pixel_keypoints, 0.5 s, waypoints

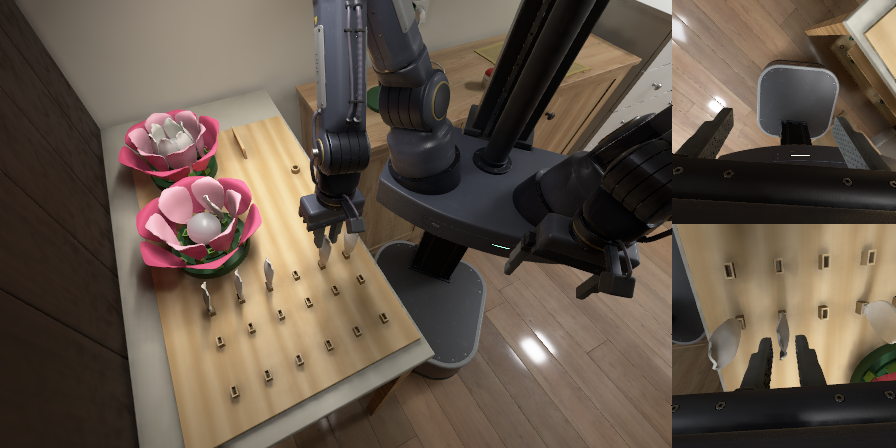R -21 30 684, -14 64 76, -88 27 -39, 22. L 338 87 540, -1 59 81, -92 -32 22, 100. Base. Camera 684, 2 -59 -80

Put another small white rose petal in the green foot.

R497463509496519505480527509 L754517500 B500500500
